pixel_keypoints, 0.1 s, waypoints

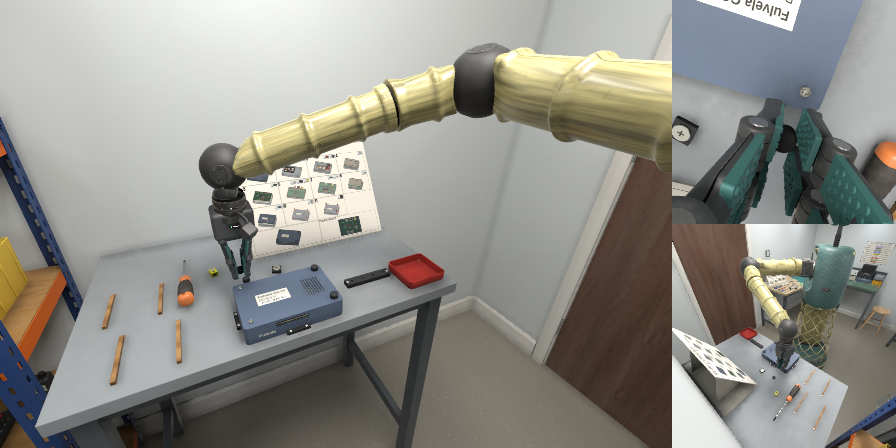R -216 93 688, -4 86 51, -90 19 -39, 13. Base. Camera 472, 1 -90 -44

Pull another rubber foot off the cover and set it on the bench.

R398478573408542566400545574 B500500500
